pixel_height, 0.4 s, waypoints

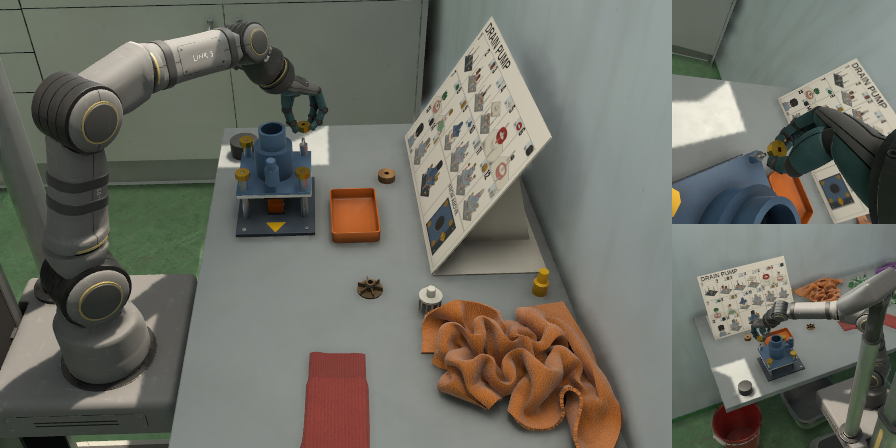R -67 672 1105, 0 100 0, 85 0 53, 18, tips 12 24 104, 18 55 105, 3 53 105. Base. Camera 809, -1 63 77, 100 1 0

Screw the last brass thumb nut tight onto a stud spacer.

R302126130501500500485t501510497i500492498m500497499
